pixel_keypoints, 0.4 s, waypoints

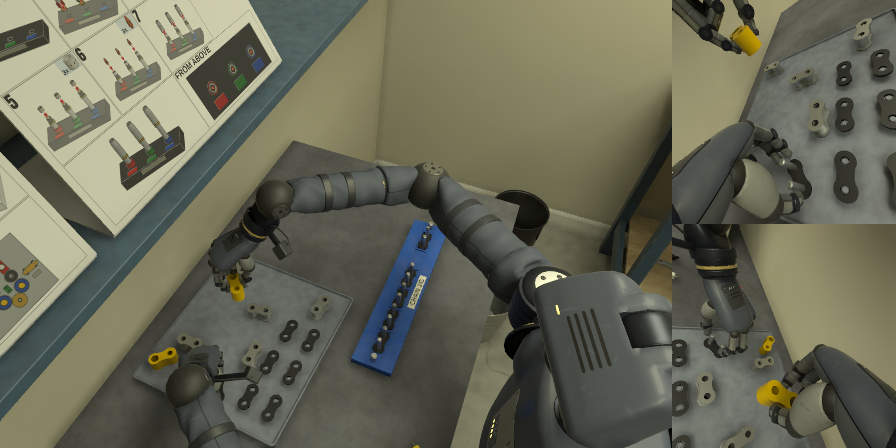R -205 124 1097, -1 68 73, -93 26 -25, 8, tips 15 31 124, 16 62 126, 7 45 63, -10 43 56, -22 42 51. L -242 317 1082, -1 68 74, 17 73 -67, 41, tips 15 -18 125, 24 -75 126, 6 -75 126, -10 -40 66, -21 -39 60. Base. Camera 1056, 1 -68 -74

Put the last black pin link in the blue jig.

R391532499404587499394591500t501508498i500492498m500500501r500500501l501499501 L370689500380747507379720493t499498500i500510500m500506500r500500500l500500500 B500500500
